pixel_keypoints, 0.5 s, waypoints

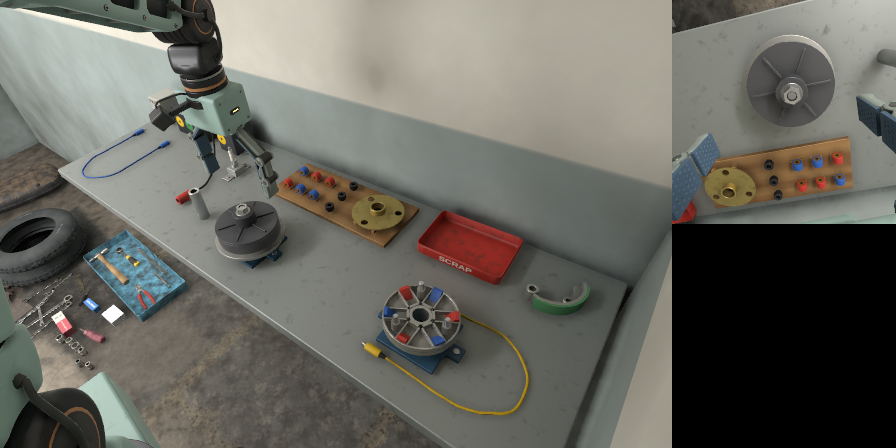R -169 -75 743, 13 71 69, -80 -33 49, 138. Camera 588, -10 -73 -68

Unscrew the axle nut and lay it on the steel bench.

R378348508428460505371417508
